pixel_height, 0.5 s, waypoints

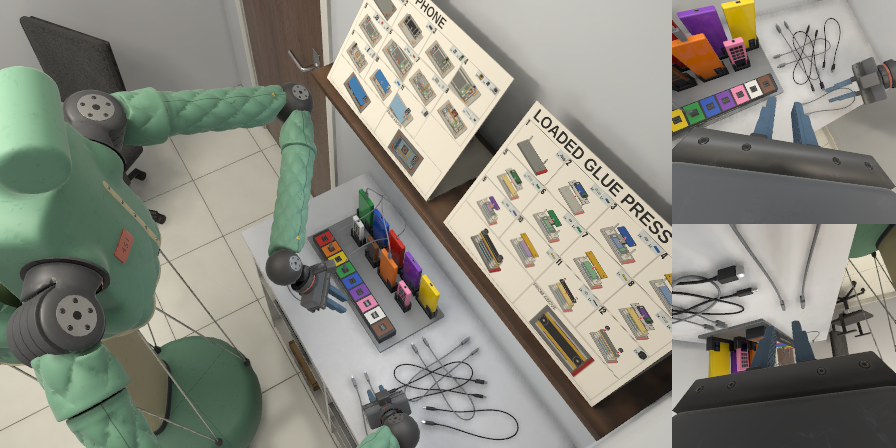R 66 1540 451, -23 71 66, -94 3 -35, 23. L -23 1370 634, 65 75 -12, -13 -4 -99, 23. Base. Camera 1625, -2 84 54, 100 3 0

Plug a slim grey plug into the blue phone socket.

R374389068500501503500 L340306250500500500500 B500501499
